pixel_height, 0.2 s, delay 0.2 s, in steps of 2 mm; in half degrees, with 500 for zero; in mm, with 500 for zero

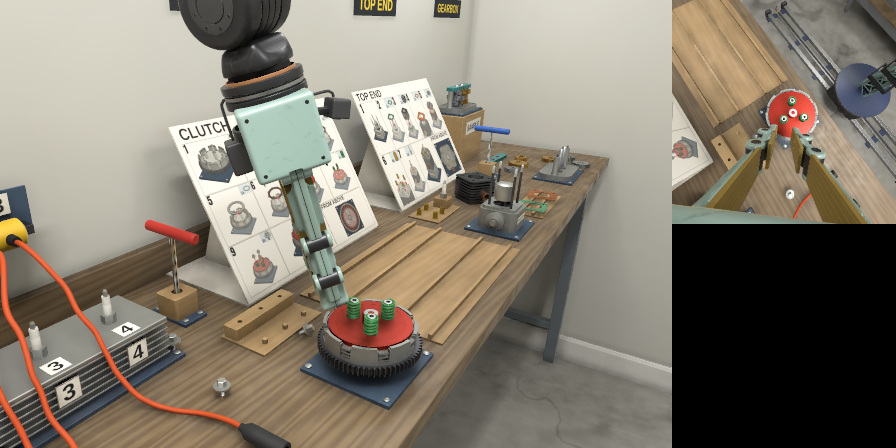R -4 310 595, 28 96 5, 23 -2 -97, 27. Camera 1250, 1 36 93, 100 -2 0

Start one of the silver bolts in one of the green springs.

R263313459489448517500
